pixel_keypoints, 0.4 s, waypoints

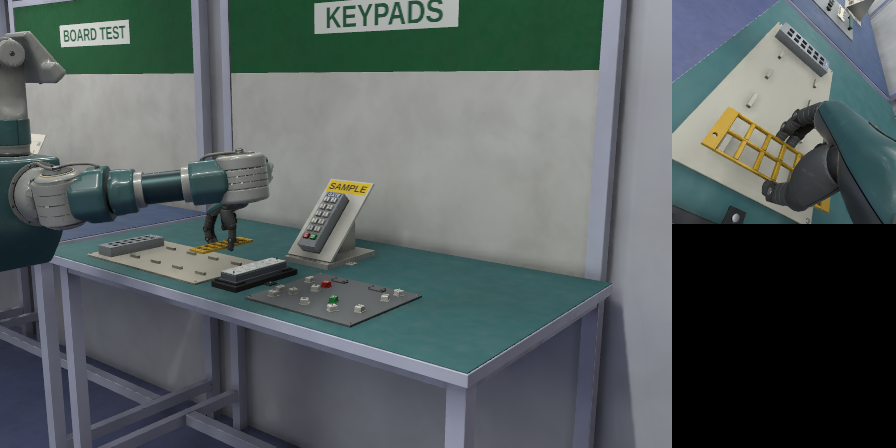R -287 48 1809, -2 98 21, -77 -15 62, 46, tips 15 15 125, 24 76 125, 7 76 125, -11 42 56, -22 41 51. Base. Camera 1300, 0 -98 -20

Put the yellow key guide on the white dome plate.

R412466467419541469405536465t500509499i499495500m500496499r500500500l501499500 B500500500
